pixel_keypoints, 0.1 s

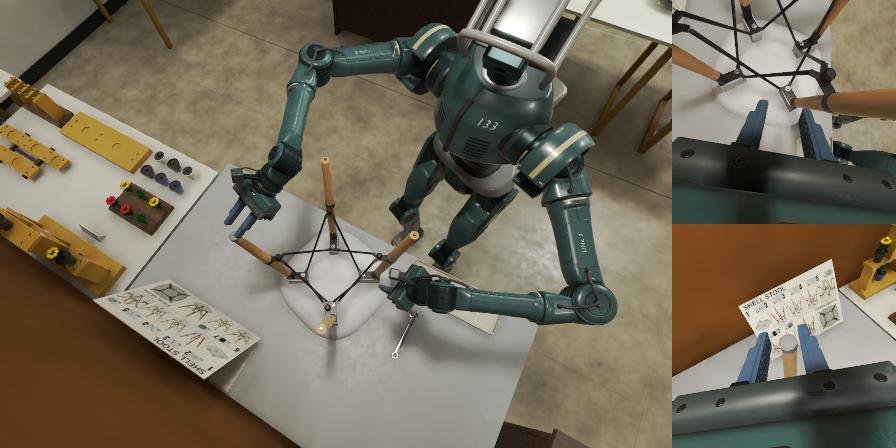R -244 7 878, -63 72 30, -64 -69 33, 33. L 144 157 997, -43 -2 90, 63 -72 29, 38. Base. Camera 2003, -6 -40 -91

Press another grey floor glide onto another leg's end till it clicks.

R427447500 L586601547568577544554598546 B500500500
